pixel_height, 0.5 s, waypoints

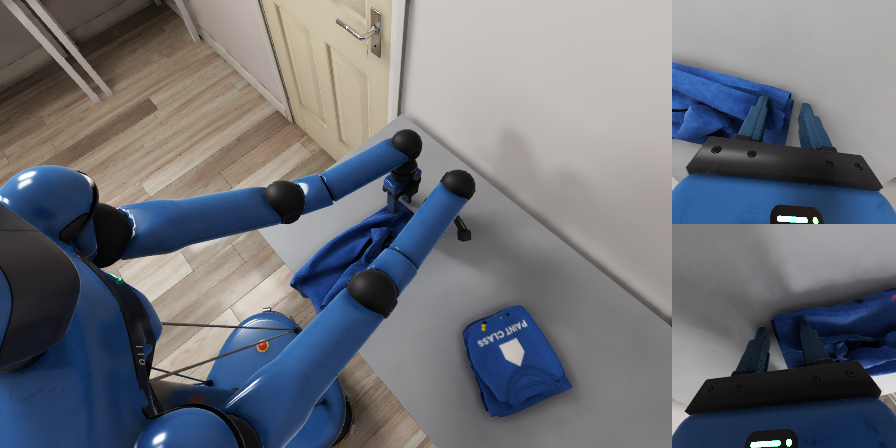R 163 968 447, -16 99 1, -78 -12 -62, 44. L 91 968 529, -3 99 -16, 78 12 62, 44. Base. Camera 985, -8 90 44, 100 9 0

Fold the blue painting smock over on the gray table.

R426229014500500500485 L398203015500500500484 B500500501
